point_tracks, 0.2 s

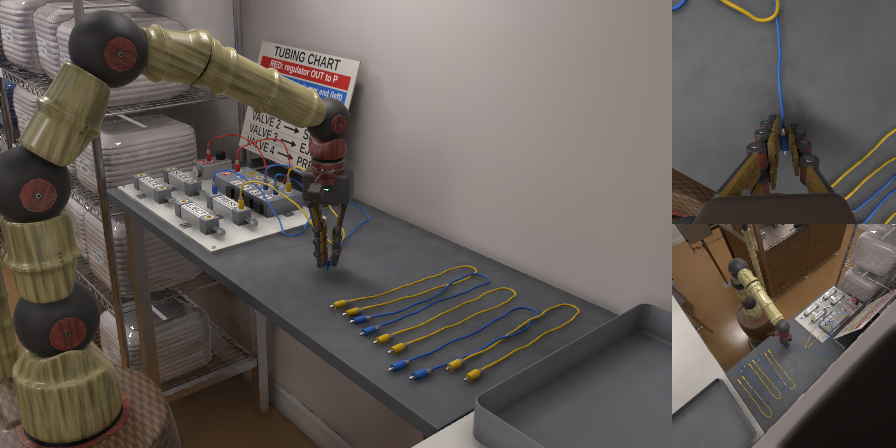R -15 62 1383, 0 91 41, 97 9 -21, 12. Camera 635, 0 -92 -39
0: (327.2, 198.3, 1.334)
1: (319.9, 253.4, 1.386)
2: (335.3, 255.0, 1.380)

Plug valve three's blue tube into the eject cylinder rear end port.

0: (323.2, 173.1, 1.313)
1: (317.8, 228.6, 1.371)
2: (330.8, 230.0, 1.365)
